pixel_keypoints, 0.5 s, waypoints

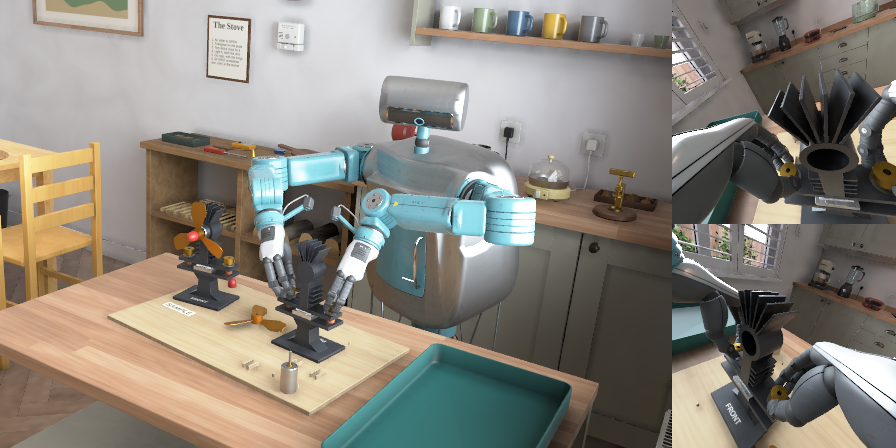R -99 135 1528, 34 92 18, -24 27 -93, 18, tips 15 31 124, 21 63 125, 4 64 125. L -9 160 1464, -41 86 30, 10 -28 95, 17, tips 16 -31 124, 21 -63 125, 4 -63 124. Base. Camera 707, 7 -95 -29

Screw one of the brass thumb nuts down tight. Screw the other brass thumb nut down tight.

R445511521457593493448594508t502516495i499488496m500494498 L512547481499614493491618508t501483494i499513496m501505499 B500500500
